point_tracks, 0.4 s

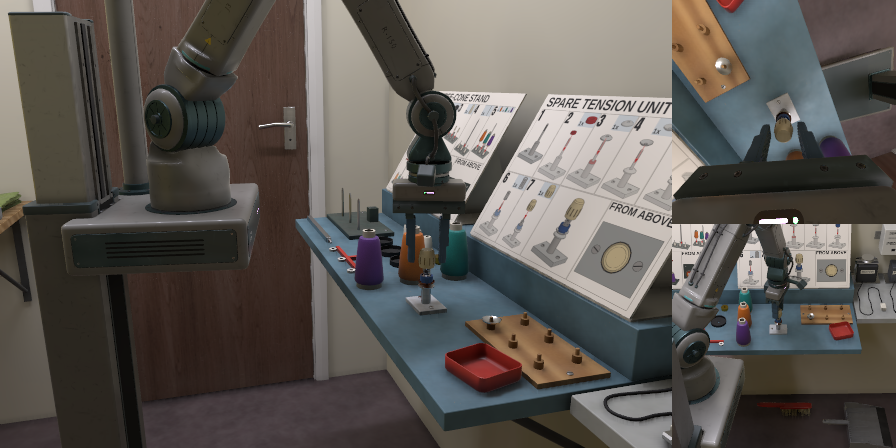R 147 49 906, 2 97 25, -99 -1 12, 38. Base. Camera 365, -1 -97 -25
0: (427.7, 180.3, 0.876)
1: (443.8, 253.7, 0.903)
2: (407.8, 253.0, 0.910)
base: (0.000, 0.000, 0.000)

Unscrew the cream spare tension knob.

0: (427.4, 180.6, 0.875)
1: (437.6, 258.3, 0.882)
2: (414.0, 249.3, 0.929)
